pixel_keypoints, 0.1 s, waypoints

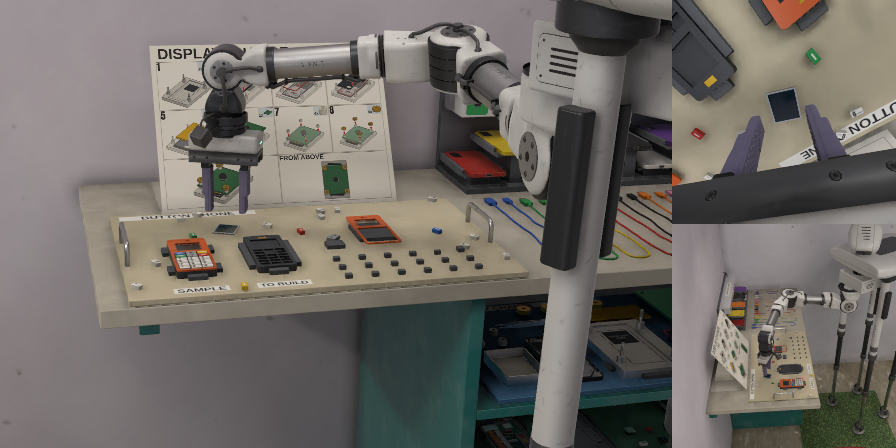R -178 -32 1813, -3 94 33, -99 -7 13, 45. Base. Camera 633, 3 -94 -33

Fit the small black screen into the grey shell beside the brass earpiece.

R390377503410486504371481503 B500500500
